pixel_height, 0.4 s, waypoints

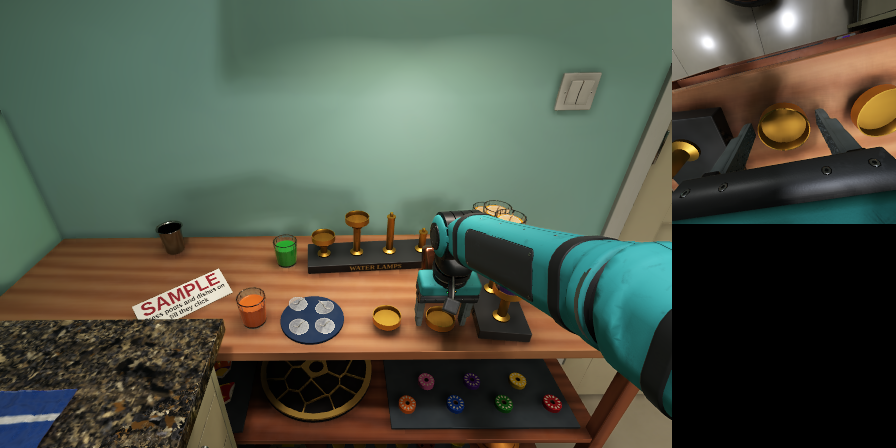R 207 587 569, 0 100 9, -100 0 0, 79. Base. Camera 609, -1 53 85, 100 2 0

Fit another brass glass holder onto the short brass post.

R439318022500500500466
